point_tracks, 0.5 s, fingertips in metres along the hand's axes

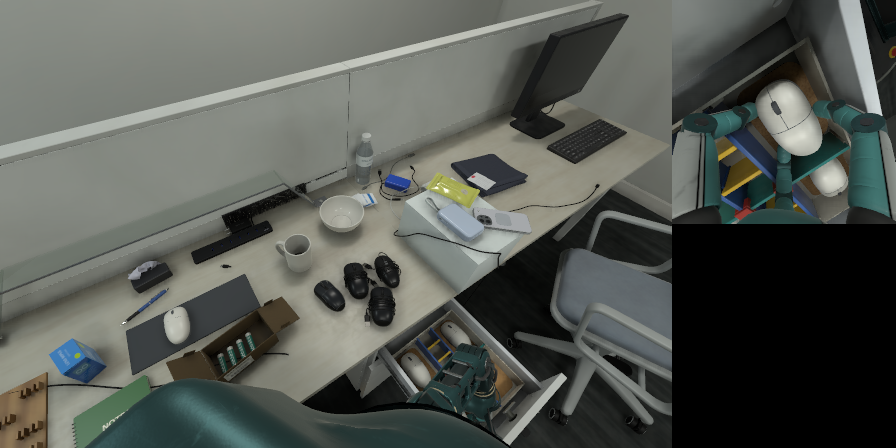R 331 514 798, -20 74 65, -89 -42 20, 67, tips 0 -42 152, 40 23 152, -32 18 152. Base. Head 41 49. Camera 1515, 0 -65 -76
0: (476.7, 393.1, 0.721)
1: (469.8, 417.0, 0.790)
2: (439.5, 399.9, 0.807)
3 thumb: (0.000, -0.042, 0.152)
4 index: (0.040, 0.023, 0.152)
5 middle: (-0.032, 0.018, 0.152)
base: (0.000, 0.000, 0.000)
head: (0.718, 0.858)

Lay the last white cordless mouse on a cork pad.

0: (485.0, 387.4, 0.692)
1: (478.1, 413.3, 0.761)
2: (444.6, 394.8, 0.779)
5 middle: (-0.037, 0.022, 0.152)
